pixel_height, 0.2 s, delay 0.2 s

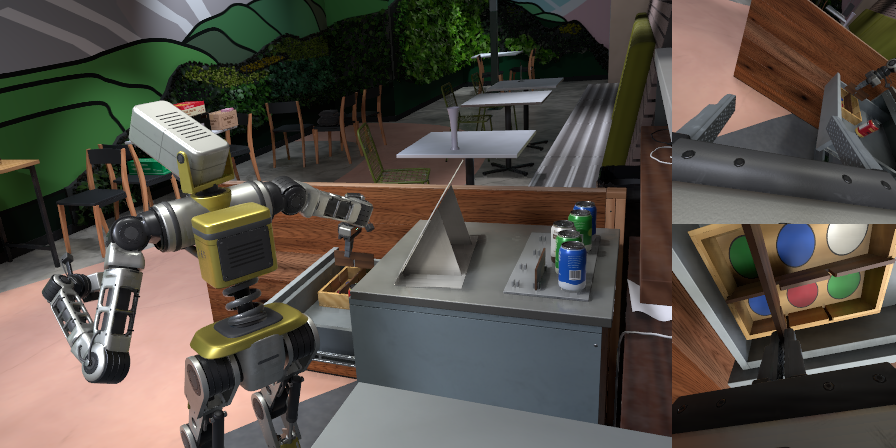R -34 804 2115, -17 98 8, -43 0 -90, 4. L -716 629 1604, 26 33 91, 95 -25 -19, 110. Base. Camera 950, -3 31 95, 100 10 0

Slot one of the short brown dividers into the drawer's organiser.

R349259120499500498496 L110281321 B500500500
